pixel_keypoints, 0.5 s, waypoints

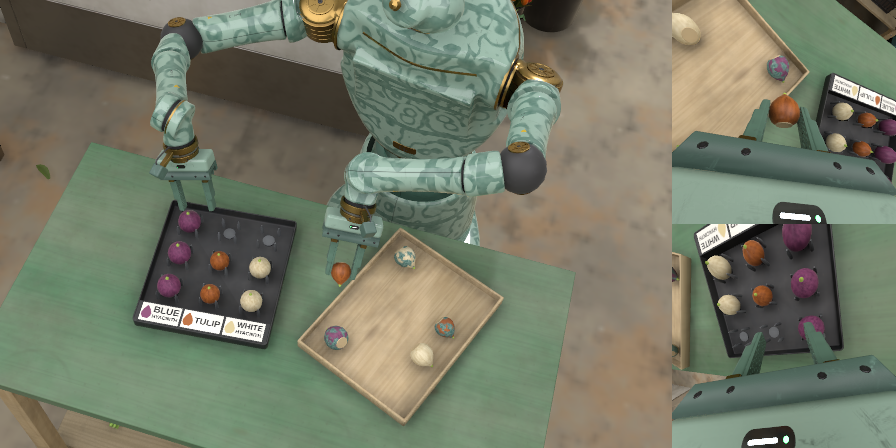R -288 -42 1931, 14 81 57, -97 -2 26, 54. L 11 92 1847, -22 89 39, -97 -20 -10, 39. Base. Camera 1739, 3 -53 -85

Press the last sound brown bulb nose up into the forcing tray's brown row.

R341407462395455456369467470 L517456500469508495489534492 B500500500
